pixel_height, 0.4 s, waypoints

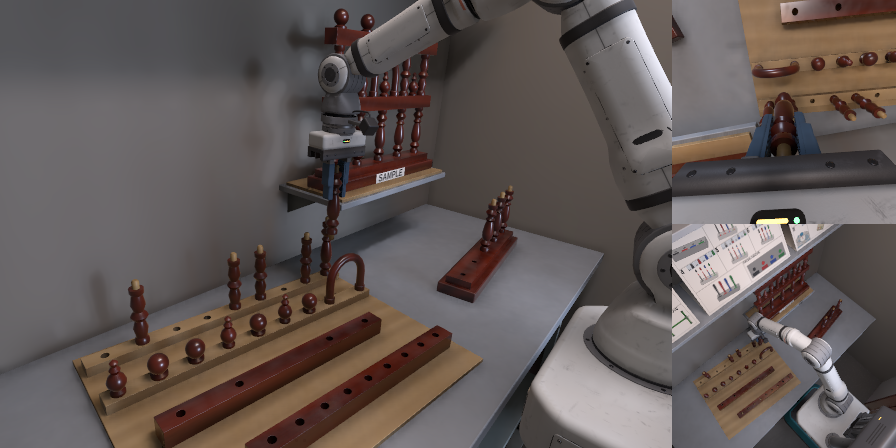R 10 242 817, -1 100 0, -74 -1 -67, 24. Base. Camera 494, 2 36 93, 100 -6 0

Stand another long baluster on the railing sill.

R402199233500500499476 B500500500
